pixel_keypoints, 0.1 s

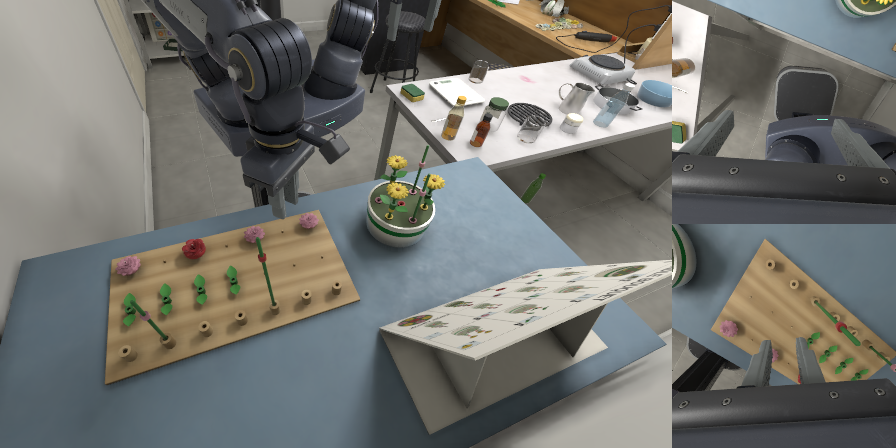R -81 -33 521, -5 64 76, -45 67 -59, 26. L 175 -455 763, -6 64 77, -81 42 -41, 110. Camera 632, 6 -64 -76

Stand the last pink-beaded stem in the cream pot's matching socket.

R402397456425476464407505462 L587126500553216500592202500
